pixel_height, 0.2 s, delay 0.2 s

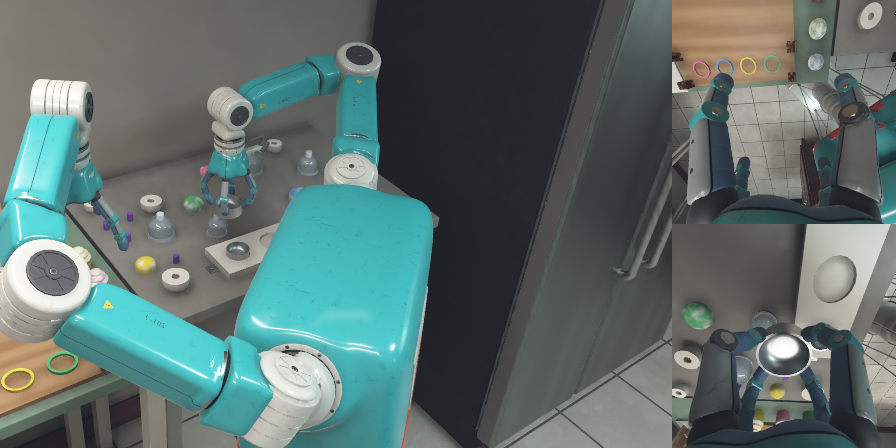R -137 919 1385, 0 100 0, -6 0 -100, 54, tips 0 -33 123, 33 0 123, 0 34 123, -34 0 123. L -320 722 965, 0 100 0, 20 0 98, 126, tips 0 73 123, 73 0 123, 0 -73 123, -73 0 123. Base. Camera 1023, 5 57 82, 100 -10 0

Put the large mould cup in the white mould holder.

R233210087500500499485t500512497i484500495m500482494r518500495 L076233301500500500500 B500500500
